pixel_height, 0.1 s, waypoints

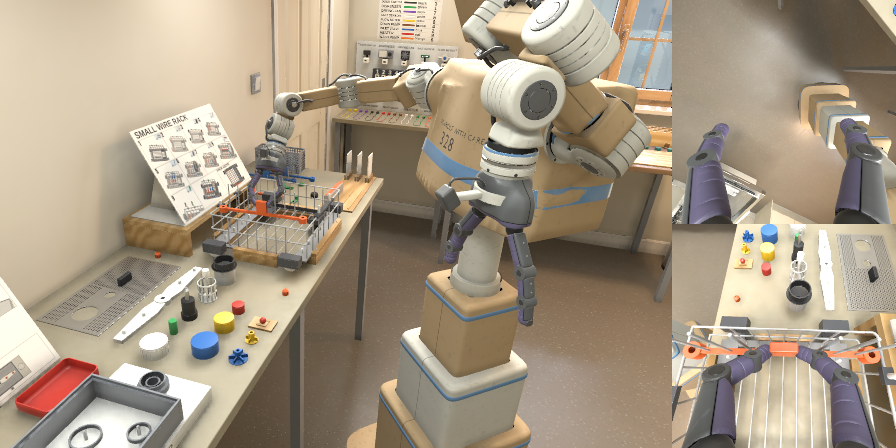R -193 556 1292, -17 79 -59, -95 2 30, 25, tips 0 -21 145, 0 20 146. L 202 328 529, 0 100 0, -38 0 92, 126, tips 0 75 146, 0 -74 147. Base. Camera 725, 1 43 90, 100 -3 0

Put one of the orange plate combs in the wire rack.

R262222101500501501486t500525489i500463480 L485280397500500500500 B500501500
